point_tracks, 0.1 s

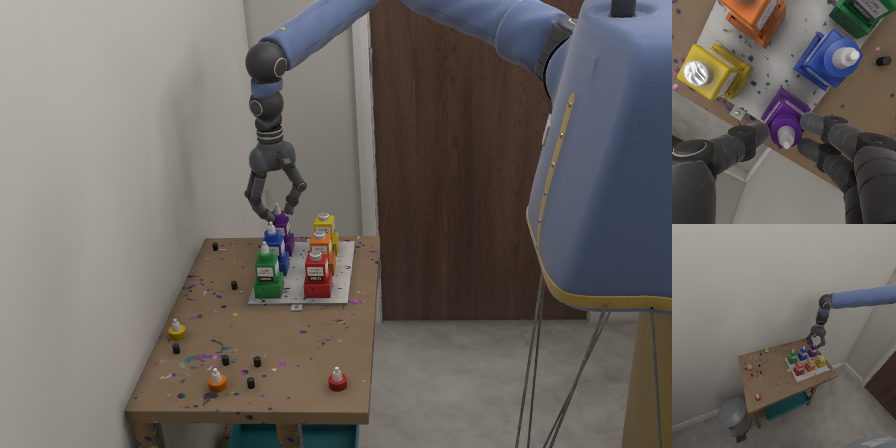R -138 -35 1873, 7 89 46, -90 25 -37, 31, tips 0 -27 176, 15 27 178, -15 26 178. Base. Camera 946, -6 -89 -46
0: (272.0, 161.9, 1.818)
1: (286.9, 205.9, 1.882)
2: (267.2, 211.1, 1.863)
3: (0.000, -0.027, 0.176)
4: (0.015, 0.027, 0.178)
5: (-0.015, 0.026, 0.178)
base: (0.000, 0.000, 0.000)

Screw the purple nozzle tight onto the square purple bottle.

0: (271.7, 161.6, 1.819)
1: (284.4, 203.9, 1.891)
2: (269.3, 212.4, 1.856)
3: (0.000, -0.029, 0.176)
5: (-0.015, 0.028, 0.178)
